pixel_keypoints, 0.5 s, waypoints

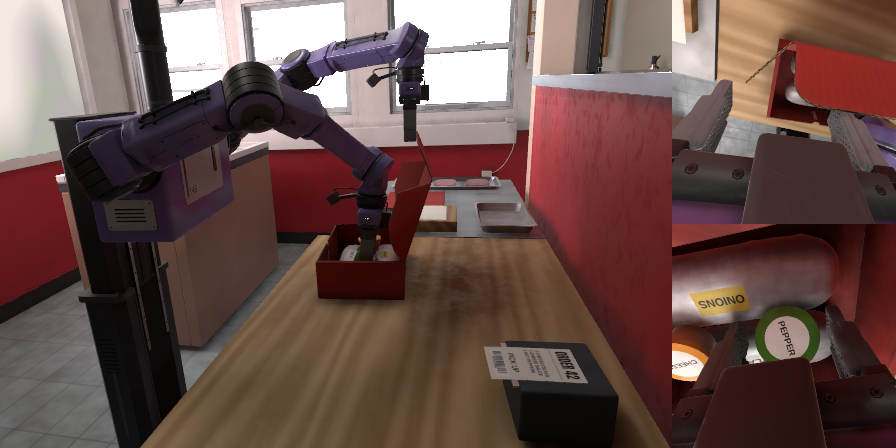R 73 77 1068, -3 95 30, -15 29 -94, 77. L 181 -220 1142, 5 96 29, -15 29 -94, 94. Base. Camera 1264, -6 -96 -29

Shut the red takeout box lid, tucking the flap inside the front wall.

R534474500532539497529560504 L572289500
